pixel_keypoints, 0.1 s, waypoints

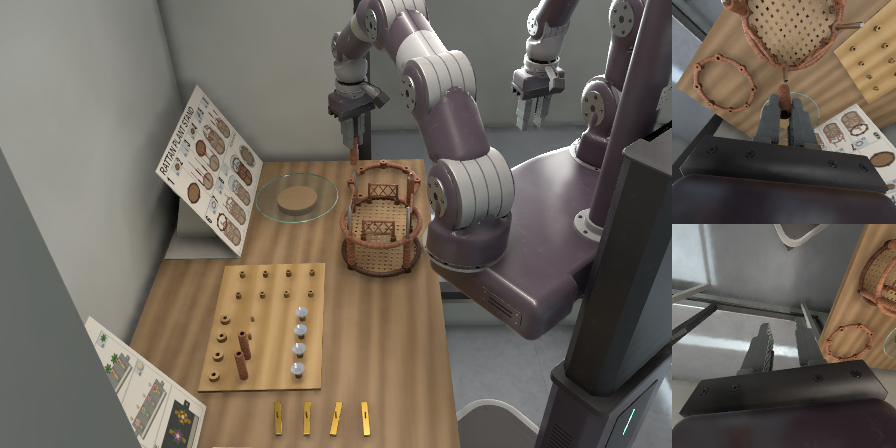R 432 -227 1348, 5 77 64, -95 23 -20, 31. L 38 -193 1395, 4 77 63, -82 39 -42, 16. Base. Camera 1010, -5 -77 -63

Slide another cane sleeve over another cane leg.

R701272500 L516311501513383504521380499 B500500500
